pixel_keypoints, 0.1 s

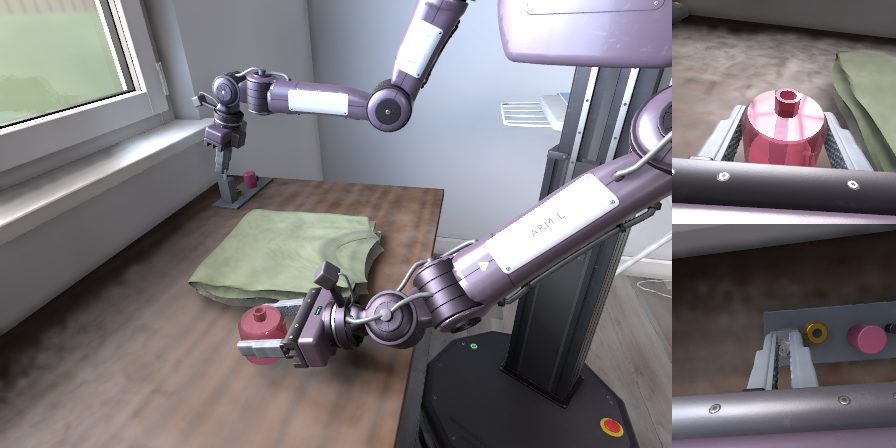R -292 -146 1000, -27 77 58, 34 -49 81, 10. L -113 154 576, -91 15 38, 26 -49 83, 67. Base. Camera 449, -7 -87 -49

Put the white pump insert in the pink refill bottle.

R389331484382399489387395481 L496647500434627494412683508 B500500500
